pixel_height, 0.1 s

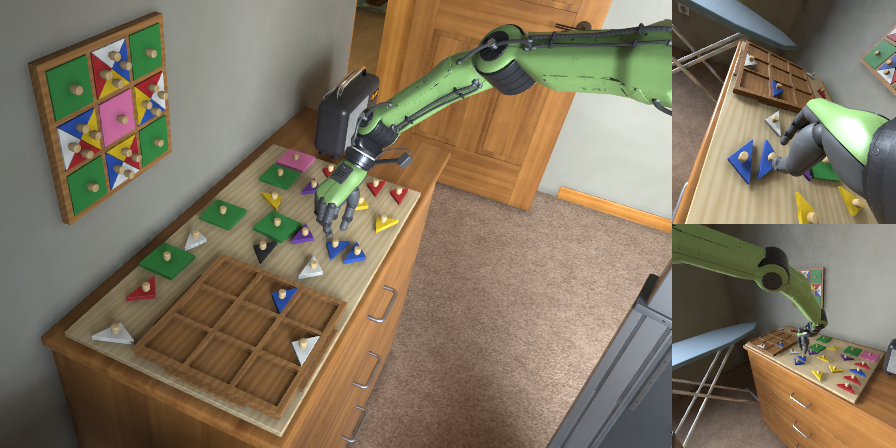R 85 735 932, 4 100 -3, -74 1 -67, 12, tips 15 27 124, 16 66 125, 6 44 74, -10 40 66. Base. Camera 802, 7 61 79, 99 -11 0

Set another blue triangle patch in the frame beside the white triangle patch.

R335235047502508504501t500500500i500500500m500500500r500500500 B500500500
